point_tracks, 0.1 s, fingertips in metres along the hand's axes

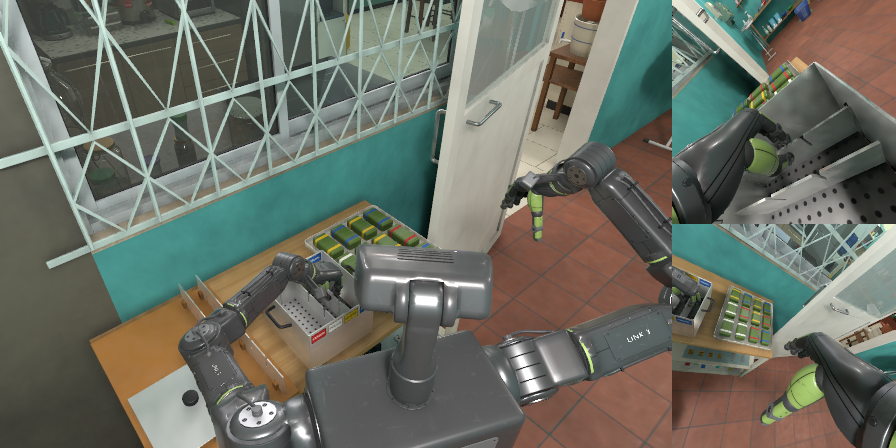R 402 -10 1034, 1 78 62, -28 -60 75, 96, tips 15 -12 123, 21 106 124, 4 106 125, -13 107 122, -28 104 102. L -13 200 1351, 8 71 70, -77 49 -41, 1, tips 15 -37 124, 24 -53 126, 7 -54 125, -10 -43 56, -22 -41 51. Base. Camera 1089, -1 -78 -62
0: (534.5, 171.1, 0.960)
1: (536.4, 234.7, 0.991)
2: (505.8, 203.2, 1.078)
3 thumb: (0.015, -0.012, 0.123)
4 index: (0.021, 0.106, 0.124)
5 middle: (0.004, 0.106, 0.125)
6 ring: (-0.013, 0.107, 0.122)
7 little: (-0.028, 0.104, 0.102)
10: (326.7, 266.3, 1.267)
11: (327.5, 295.9, 1.346)
12: (333.3, 291.7, 1.355)
13 thumb: (0.015, -0.037, 0.124)
14 index: (0.024, -0.053, 0.126)
15 middle: (0.007, -0.054, 0.125)
16 ring: (-0.010, -0.043, 0.056)
17 little: (-0.022, -0.041, 0.051)
base: (0.000, 0.000, 0.000)

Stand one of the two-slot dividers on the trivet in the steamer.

0: (534.5, 171.1, 0.960)
1: (536.4, 234.7, 0.991)
2: (505.7, 203.1, 1.078)
10: (326.5, 266.6, 1.266)
11: (326.2, 296.9, 1.344)
12: (334.2, 291.2, 1.356)
13 thumb: (0.015, -0.034, 0.124)
14 index: (0.024, -0.058, 0.126)
15 middle: (0.007, -0.059, 0.125)
16 ring: (-0.010, -0.043, 0.055)
17 little: (-0.021, -0.041, 0.051)
